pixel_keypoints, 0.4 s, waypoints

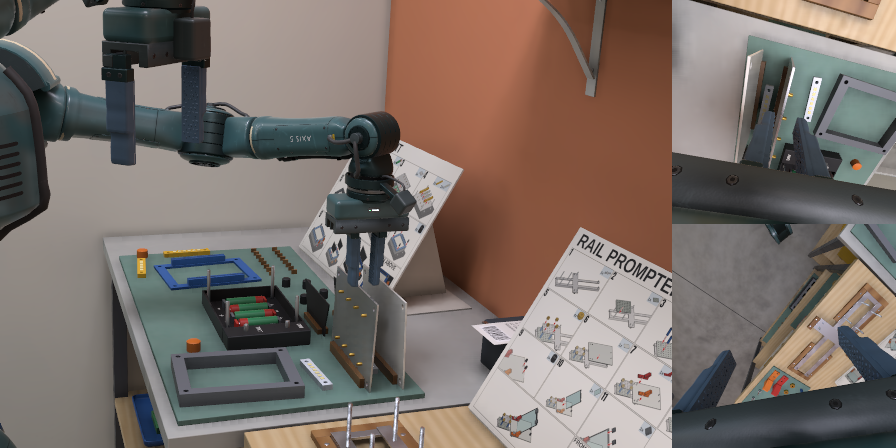R -164 -78 881, -4 96 27, 37 -24 90, 110. L 40 76 1375, -5 96 28, -95 4 -32, 22. Base. Camera 620, 4 -96 -28

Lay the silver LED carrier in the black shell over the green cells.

R323177500 L528489508510608507537604507 B500500500
